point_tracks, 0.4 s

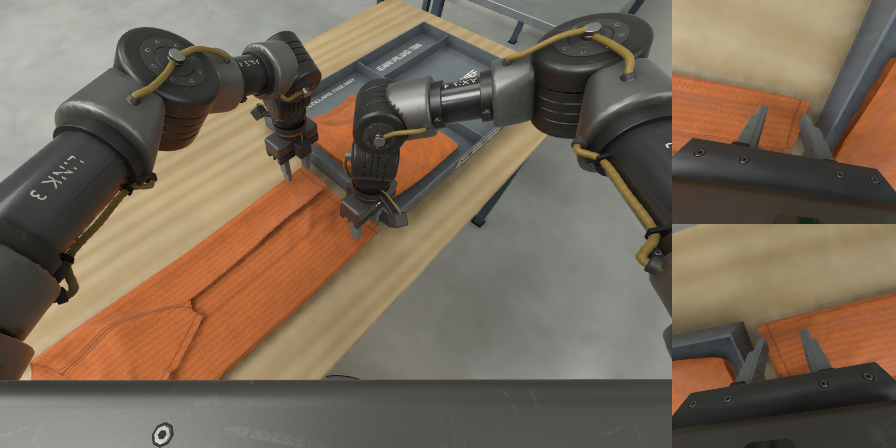R 62 3 708, 0 53 85, -71 60 -37, 45. L -94 -132 792, 0 53 85, 71 -60 37, 46. Base. Head 0 58. Camera 646, 0 -53 -85
0: (368.8, 190.1, 0.606)
1: (374.0, 215.6, 0.720)
2: (353.6, 233.7, 0.696)
10: (290.0, 129.9, 0.690)
11: (306.0, 161.0, 0.804)
12: (285.3, 175.7, 0.780)
base: (0.000, 0.000, 0.000)
head: (-0.002, 1.012)

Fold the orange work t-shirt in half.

0: (367.2, 196.3, 0.622)
1: (372.4, 220.1, 0.736)
2: (352.4, 238.0, 0.711)
10: (290.7, 137.1, 0.706)
11: (306.2, 166.7, 0.820)
12: (285.9, 181.2, 0.795)
